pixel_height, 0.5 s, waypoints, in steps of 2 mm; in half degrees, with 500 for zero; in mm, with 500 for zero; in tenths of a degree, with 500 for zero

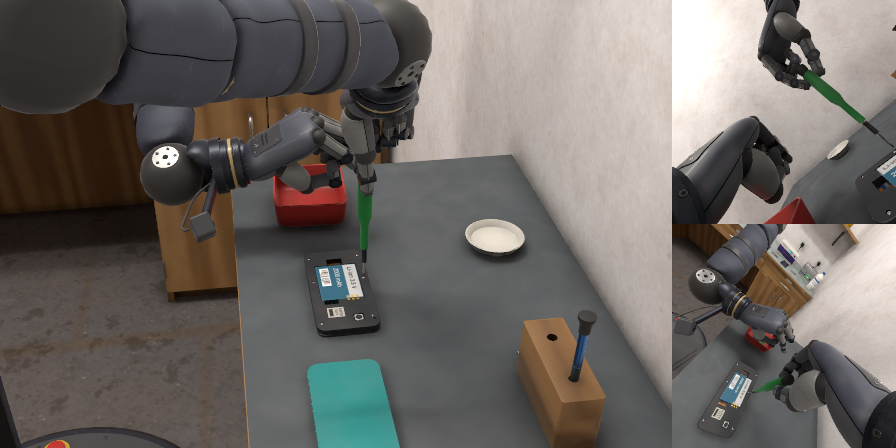R 28 465 783, 6 100 3, -7 -3 100, 1, tips 16 37 124, 15 61 125, 7 45 63, -10 43 56, -22 42 51. L 26 528 902, 85 49 20, -51 86 5, 0, tips 21 -44 81, 17 -48 124, 6 -44 74, -10 -40 66, -23 -38 60. Base. Camera 1489, 0 56 83, 100 1 0

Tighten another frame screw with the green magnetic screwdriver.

R366175512501382501499t501517494i503483494m500500500r500499500l501499501 L360171480t500500500i500500501m500500501r500500500l500500500 B500500500
